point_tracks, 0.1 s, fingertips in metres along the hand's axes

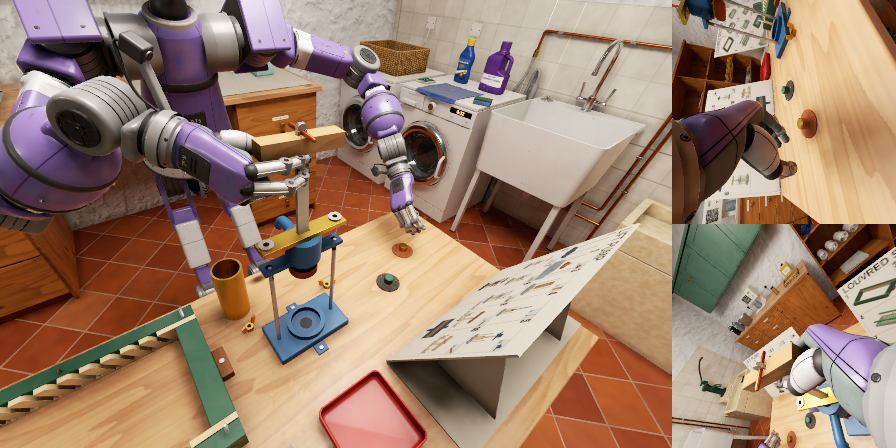R -48 -80 385, 80 -14 58, 48 74 -48, 0, tips 12 39 123, 23 51 125, 6 55 125, -10 43 55. L 217 2 822, 58 76 29, 38 -57 73, 32, tips 15 -23 125, 21 -70 125, 4 -70 125, -12 -71 121. Base. Camera 572, 5 -78 -63
0: (198.1, 162.7, 0.315)
1: (294.6, 155.7, 0.390)
2: (301.2, 165.6, 0.380)
3 thumb: (0.012, 0.039, 0.123)
4 index: (0.023, 0.051, 0.125)
5 middle: (0.006, 0.055, 0.125)
6 ring: (-0.010, 0.043, 0.055)
10: (391.2, 189.1, 0.787)
11: (416.0, 218.6, 0.841)
12: (412.3, 229.4, 0.803)
13 thumb: (0.015, -0.023, 0.125)
14 index: (0.021, -0.070, 0.125)
15 middle: (0.004, -0.070, 0.125)
16 ring: (-0.012, -0.071, 0.121)
base: (0.000, 0.000, 0.000)

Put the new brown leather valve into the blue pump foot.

0: (196.8, 159.5, 0.313)
1: (294.0, 153.1, 0.388)
2: (300.5, 163.0, 0.378)
3 thumb: (0.030, 0.079, 0.097)
4 index: (0.018, 0.031, 0.114)
5 middle: (0.005, 0.030, 0.107)
6 ring: (-0.010, 0.043, 0.056)
10: (390.7, 188.6, 0.787)
11: (415.5, 218.2, 0.841)
12: (411.8, 229.0, 0.803)
14 index: (0.021, -0.071, 0.125)
16 ring: (-0.012, -0.070, 0.121)
